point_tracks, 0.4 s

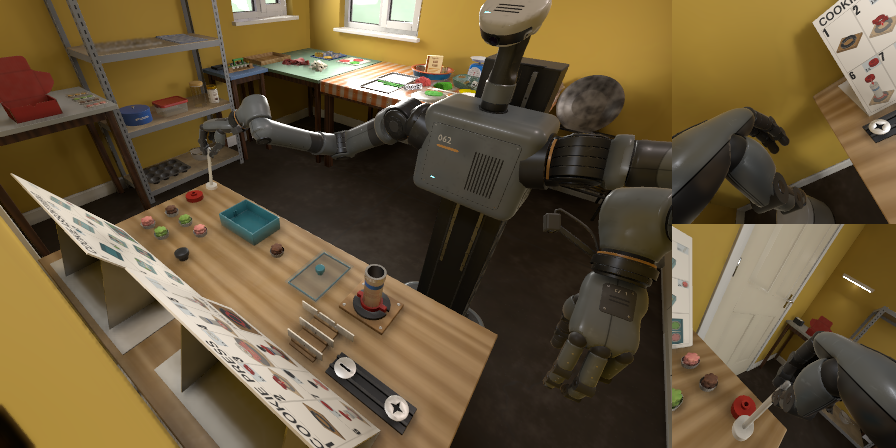R -401 -228 1014, -40 72 57, -88 -48 -1, 1, tips 17 36 123, 24 55 125, 6 53 124, -13 41 57. L 316 193 452, -5 82 58, 49 -48 73, 60, tips 17 -8 124, 27 -85 124, 6 -84 125, -13 -40 67. Base. Camera 647, 2 -79 -62
0: (215.5, 116.3, 0.946)
1: (211.1, 152.4, 1.015)
2: (205.3, 149.2, 1.014)
3: (0.017, 0.036, 0.123)
4: (0.024, 0.055, 0.125)
5: (0.006, 0.053, 0.124)
6: (-0.013, 0.041, 0.057)
10: (605.0, 302.4, 0.383)
11: (558.5, 338.7, 0.481)
12: (559.7, 383.7, 0.423)
13: (0.017, -0.008, 0.124)
14: (0.027, -0.085, 0.124)
15: (0.006, -0.084, 0.125)
16: (-0.013, -0.040, 0.067)
base: (0.000, 0.000, 0.000)

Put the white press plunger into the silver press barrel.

0: (215.6, 112.8, 0.935)
1: (211.2, 149.4, 1.003)
2: (205.4, 146.4, 1.002)
3: (0.018, 0.044, 0.121)
4: (0.023, 0.050, 0.123)
5: (0.006, 0.050, 0.122)
10: (605.0, 302.3, 0.383)
11: (558.5, 338.5, 0.482)
12: (559.8, 383.7, 0.423)
13: (0.017, -0.009, 0.124)
14: (0.027, -0.085, 0.125)
15: (0.006, -0.085, 0.125)
